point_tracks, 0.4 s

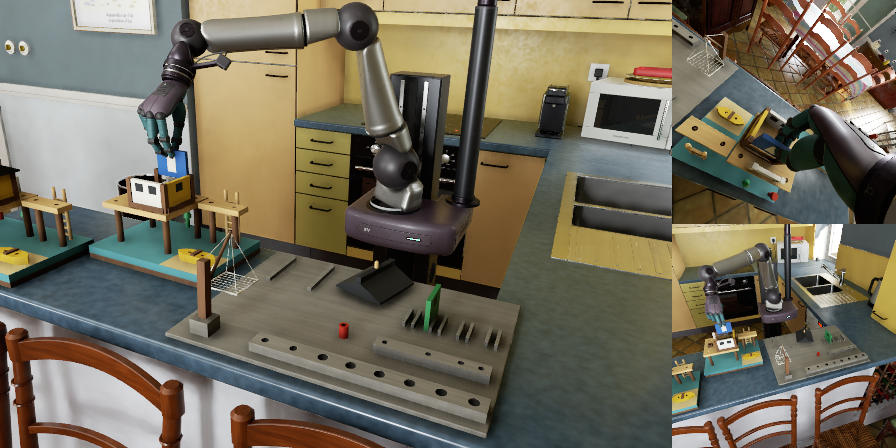R -338 -152 1108, 0 91 41, -42 37 -83, 4, tips 15 38 124, 24 57 125, 6 57 125, -10 43 56, -22 42 51. Base. Camera 496, 3 -93 -36
0: (162.8, 89.6, 1.059)
1: (174.3, 147.4, 1.118)
2: (166.5, 150.4, 1.099)
3: (0.015, 0.038, 0.124)
4: (0.024, 0.057, 0.125)
5: (0.006, 0.057, 0.125)
6: (-0.010, 0.043, 0.056)
7: (-0.022, 0.042, 0.051)
base: (0.000, 0.000, 0.000)

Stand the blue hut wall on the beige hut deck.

0: (163.5, 95.6, 1.063)
1: (174.3, 153.0, 1.121)
2: (167.8, 155.6, 1.104)
3: (0.016, 0.051, 0.120)
4: (0.022, 0.051, 0.123)
5: (0.006, 0.052, 0.123)
6: (-0.010, 0.044, 0.056)
7: (-0.021, 0.041, 0.052)
